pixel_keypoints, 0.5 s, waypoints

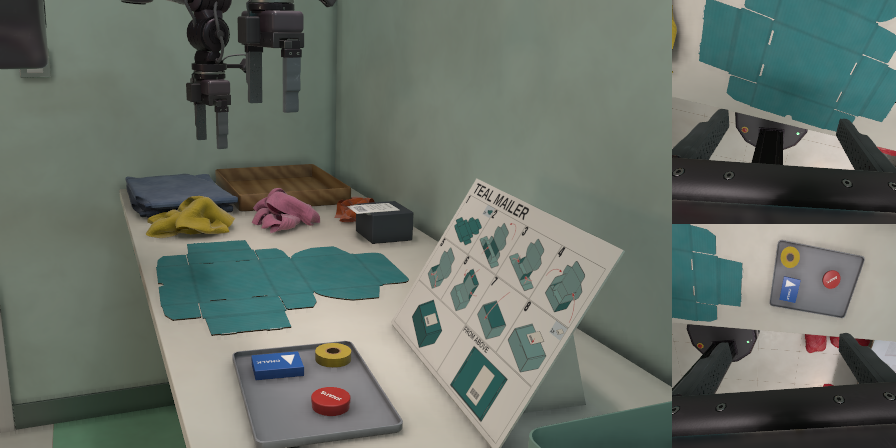R -91 -178 1040, -2 96 27, 49 25 -83, 110. L -256 -176 1497, -2 96 27, 49 25 -83, 110. Base. Camera 535, 1 -96 -27

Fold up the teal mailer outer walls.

R435182500418306500456320500 L374283500387378500365364500 B527396533
